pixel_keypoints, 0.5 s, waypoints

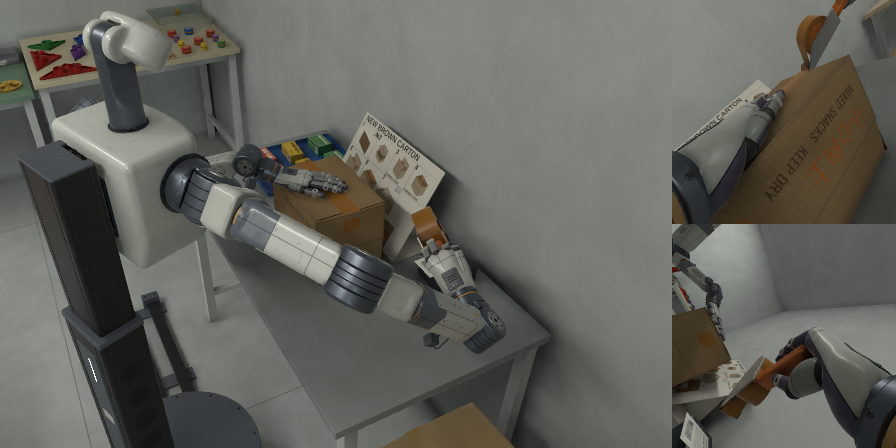R 221 68 1373, 1 -34 94, -53 -80 -28, 15, tips 17 31 124, 23 62 125, 7 61 126, -10 43 56, -22 42 51. L -62 -48 1731, 44 77 46, -89 31 33, 29, tips 56 -104 74, 27 -143 97, 4 -153 102, -18 -145 97, -40 -123 85. Base. Camera 1154, 0 -80 -59

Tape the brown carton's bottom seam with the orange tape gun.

R609549506588529503585518505t499541479i497479491m498477487r500500500l500500500 L459427505470482503482477507t500500501i500501502m500509509r500510510l500504505 B500500500
